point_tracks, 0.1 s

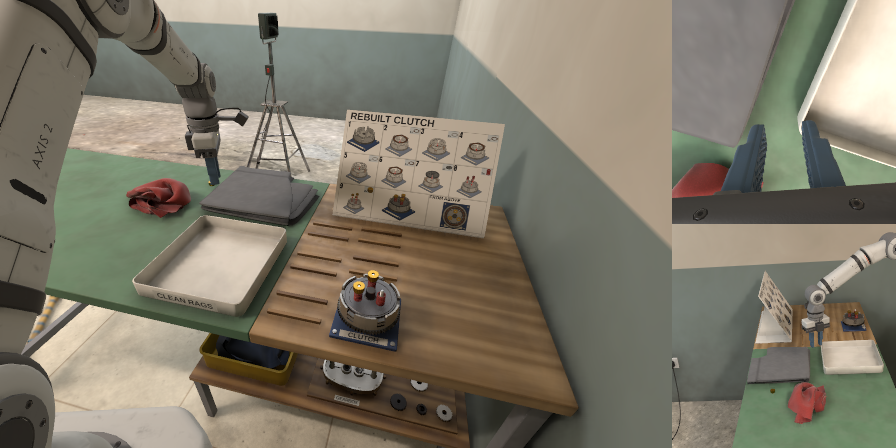R -306 -120 807, -2 82 57, 22 56 -80, 27. Base. Camera 1333, 3 -82 -57
0: (204.2, 128.4, 0.739)
1: (214.9, 171.4, 0.826)
2: (213.3, 179.6, 0.788)
base: (0.000, 0.000, 0.000)

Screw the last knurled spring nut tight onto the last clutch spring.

0: (191.4, 124.3, 0.766)
1: (200.5, 166.5, 0.851)
2: (203.2, 173.7, 0.817)
